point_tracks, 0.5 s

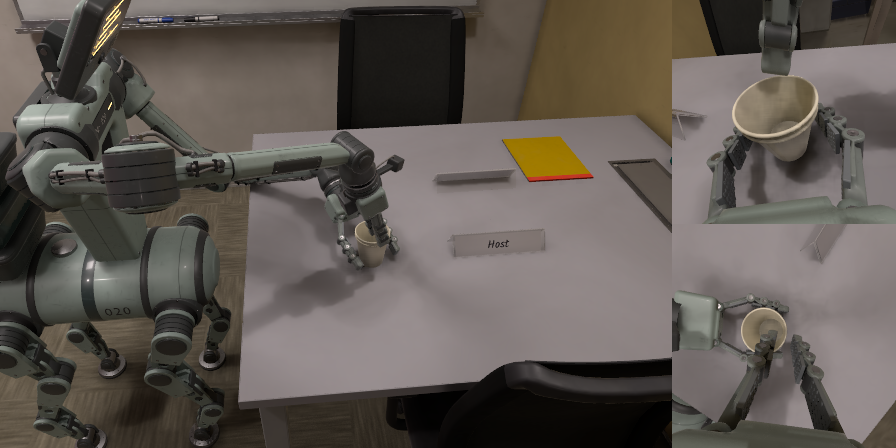R 84 17 1052, 24 55 80, 44 67 -60, 23. L 86 67 1124, 46 82 -35, -86 33 -39, 82. Camera 802, 0 -77 -64
0: (365.3, 196.3, 0.956)
1: (371.6, 224.5, 1.065)
2: (381.9, 238.9, 1.039)
10: (348.7, 209.2, 1.166)
11: (354.9, 262.5, 1.105)
12: (394.3, 246.0, 1.144)

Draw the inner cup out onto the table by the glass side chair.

0: (365.5, 196.3, 0.956)
1: (371.8, 224.6, 1.064)
2: (382.1, 238.9, 1.039)
10: (348.5, 209.1, 1.166)
11: (362.6, 259.1, 1.113)
12: (386.8, 248.9, 1.137)
